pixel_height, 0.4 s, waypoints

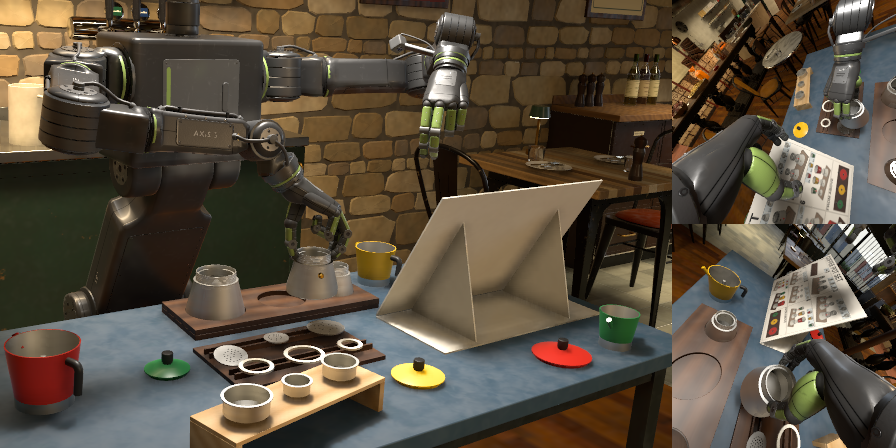R -14 416 1381, 1 100 -1, 95 0 31, 53, tips 15 13 124, 24 81 125, 6 81 125, -10 42 56, -22 42 51. L 183 236 1459, -1 100 1, 20 -1 98, 63, tips 15 -7 125, 24 -86 125, 7 -86 125, -10 -40 66, -22 -39 60. Base. Camera 567, 2 26 97, 100 -6 0

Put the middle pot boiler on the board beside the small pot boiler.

R291243131501500500485t500515498i500493500m500492499r500499501l500500500 L430146332t500500500i500499500m500500500r500500500l501500499 B500500500
